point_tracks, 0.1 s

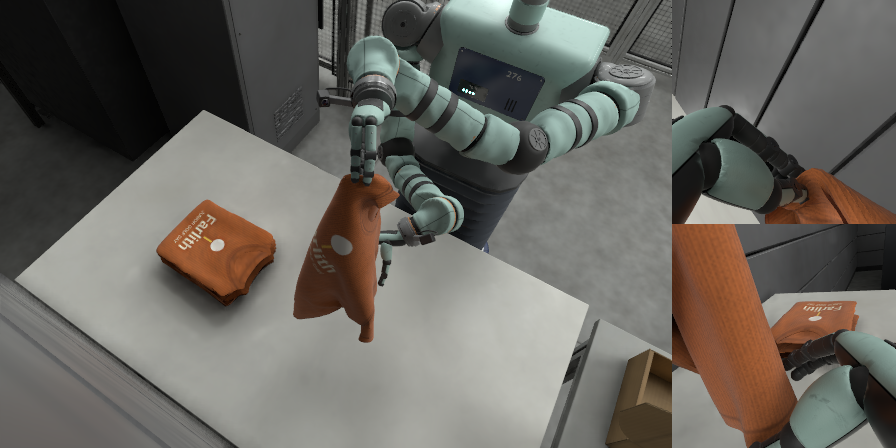R 57 102 966, -40 91 10, -88 -41 24, 76, tips 13 -5 104, 18 83 105, 3 84 105. L 31 -64 604, -8 100 1, 2 -1 100, 0, tips 11 -30 105, 18 -41 105, 2 -44 107. Base. Camera 1028, 2 -53 -85
0: (385.1, 219.7, 0.954)
1: (382.2, 281.3, 0.954)
2: (341.9, 261.5, 0.977)
3: (0.013, -0.005, 0.104)
4: (0.018, 0.083, 0.105)
5: (0.003, 0.084, 0.105)
10: (365.4, 84.2, 0.603)
11: (358.3, 175.3, 0.614)
12: (358.7, 173.8, 0.594)
13: (0.011, -0.030, 0.105)
14: (0.018, -0.041, 0.105)
15: (0.002, -0.044, 0.107)
base: (0.000, 0.000, 0.000)

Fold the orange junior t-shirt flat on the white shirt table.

0: (384.8, 219.9, 0.953)
1: (380.4, 280.8, 0.954)
2: (342.9, 262.4, 0.975)
3: (0.013, 0.001, 0.104)
4: (0.018, 0.078, 0.105)
5: (0.003, 0.080, 0.105)
10: (365.4, 83.8, 0.603)
11: (358.2, 174.9, 0.614)
12: (358.7, 173.4, 0.594)
13: (0.018, -0.072, 0.080)
14: (0.014, -0.015, 0.089)
15: (0.005, -0.027, 0.096)
